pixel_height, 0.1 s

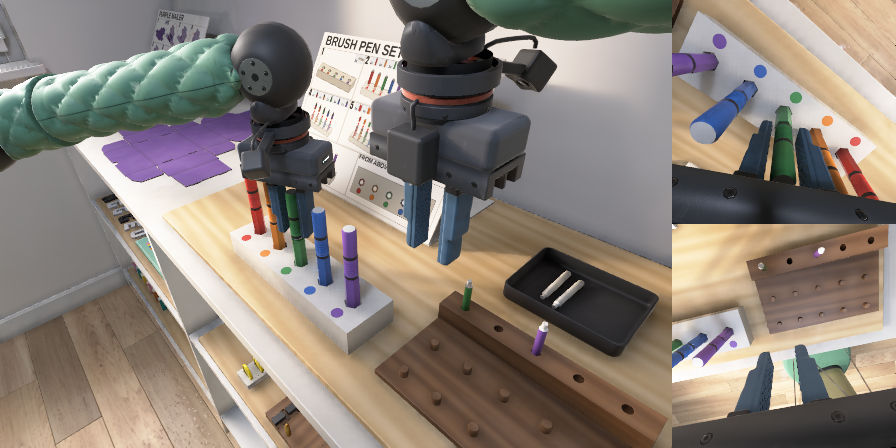R 72 224 295, 0 100 0, 65 0 -76, 24. L -76 316 467, 0 100 0, -90 0 44, 26. Camera 435, -4 56 83, 100 6 0

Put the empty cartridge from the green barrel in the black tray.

R432239211500500500500 L295224118500502500500
